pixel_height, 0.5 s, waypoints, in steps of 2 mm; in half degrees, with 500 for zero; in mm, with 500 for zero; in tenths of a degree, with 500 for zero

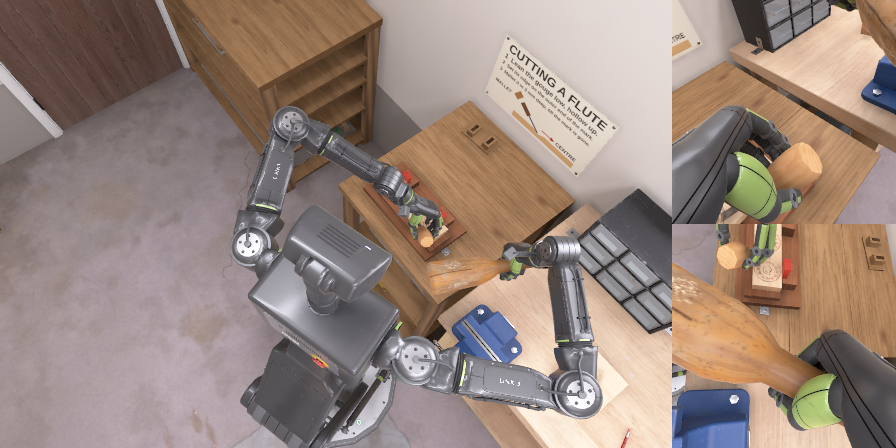R 411 1213 404, -13 90 -41, -14 39 91, 0, tips 14 46 120, 21 46 124, 4 44 123, -12 47 122, -27 47 108. L 229 1293 556, 6 90 -43, -99 -1 -16, 32, tips 11 -20 124, 21 -67 126, 5 -67 125, -12 -65 121, -27 -62 109. Base. Camera 2278, -2 91 42, 100 2 0

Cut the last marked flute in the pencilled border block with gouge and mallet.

R500256521504511495500t511533480i495465475m501490494l500499500 L425235493500500500485t506461486i499522492m499510496r500505499l500499500 B500500500
